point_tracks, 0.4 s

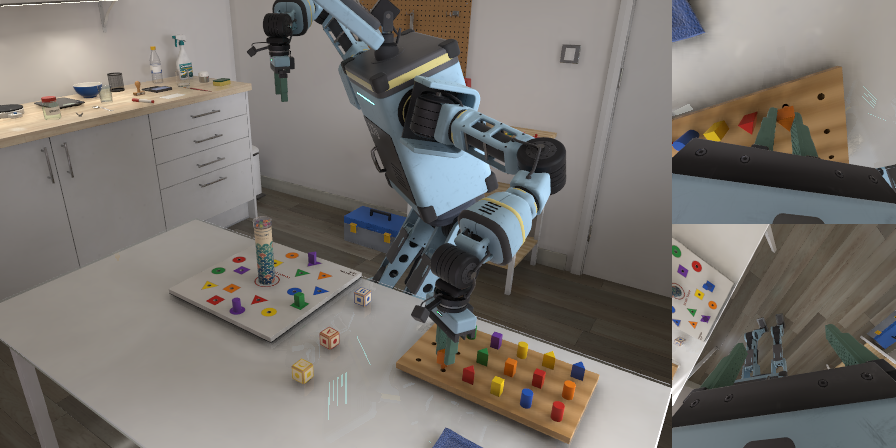R -175 -416 1760, 1 91 42, -24 -40 88, 110. L 225 267 1129, 0 90 43, -39 -39 83, 20. Base. Camera 778, -1 -91 -42
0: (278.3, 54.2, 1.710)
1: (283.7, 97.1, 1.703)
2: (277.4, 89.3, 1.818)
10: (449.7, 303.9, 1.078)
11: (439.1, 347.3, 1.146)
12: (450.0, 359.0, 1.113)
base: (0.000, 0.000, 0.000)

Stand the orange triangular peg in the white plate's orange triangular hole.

0: (278.4, 54.2, 1.711)
1: (283.7, 97.1, 1.703)
2: (277.4, 89.3, 1.818)
10: (433.2, 267.8, 1.097)
11: (426.2, 315.1, 1.157)
12: (431.4, 320.5, 1.140)
